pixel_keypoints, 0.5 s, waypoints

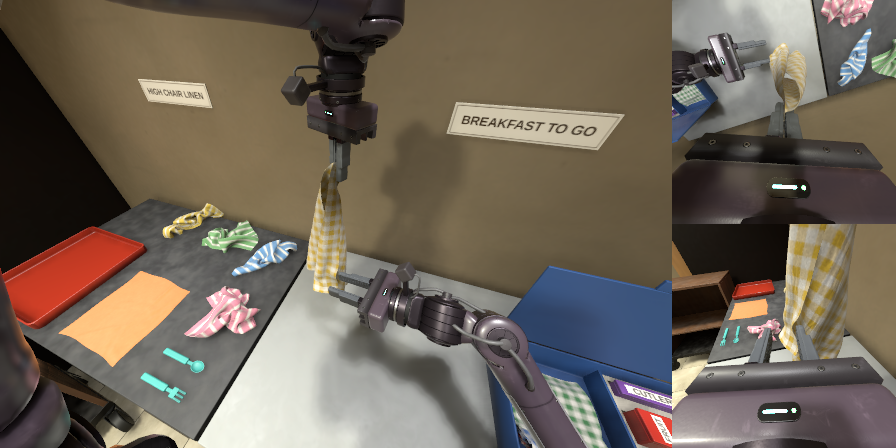R 7 132 494, -85 -15 51, 50 -56 66, 34. L 7 -94 416, 0 76 65, -70 -46 54, 2. Base. Head 12 40. Camera 689, 0 -76 -64

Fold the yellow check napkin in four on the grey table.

R548612509490599508502572508 L503315499499421496506425503
